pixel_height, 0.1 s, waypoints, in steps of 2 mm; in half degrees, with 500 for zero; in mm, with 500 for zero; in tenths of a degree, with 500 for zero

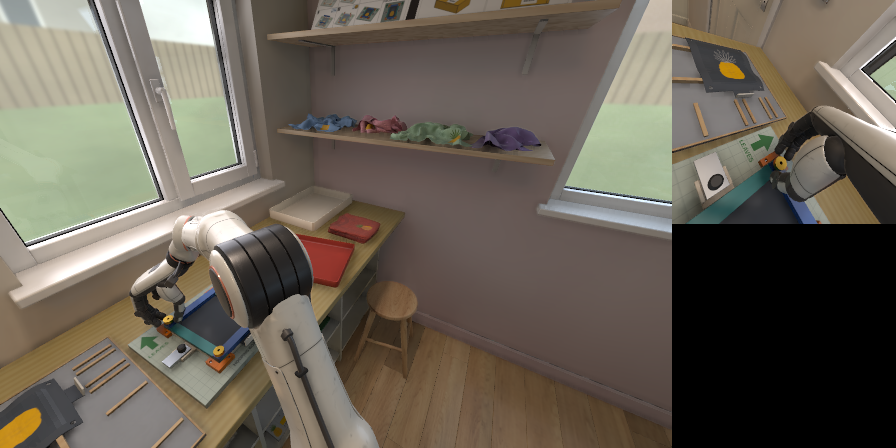R -475 587 509, 1 100 -2, -100 1 -4, 30, tips 21 41 176, 34 92 178, 9 92 178, -14 57 94, -31 55 85. Base. Camera 1452, 0 49 87, 100 0 0

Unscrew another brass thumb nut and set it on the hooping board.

R167316433502540501501t500500500m500500500r500500500l500500500 B500500500
